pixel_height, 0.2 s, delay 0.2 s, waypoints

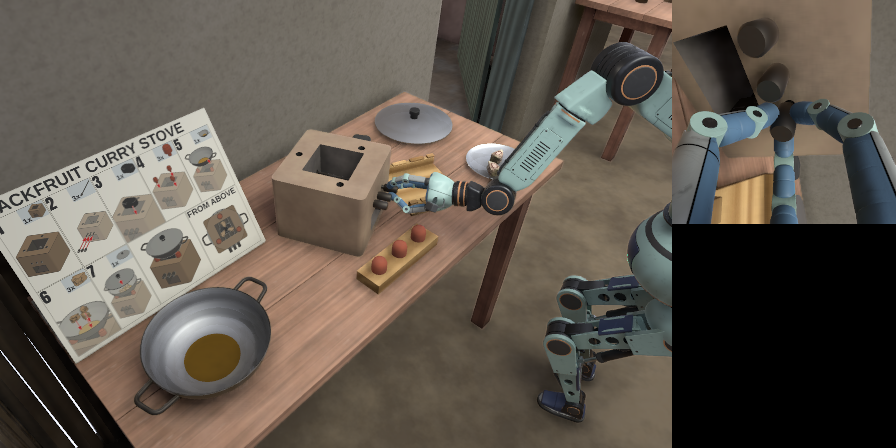R 144 788 984, -92 19 34, 12 -70 71, 14, tips 0 -14 146, 13 7 146, -14 8 146. Base. Camera 899, 0 68 74, 100 0 0

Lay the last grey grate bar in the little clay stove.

R390188111500500500486t500519489i474486481m525485482 B500500500
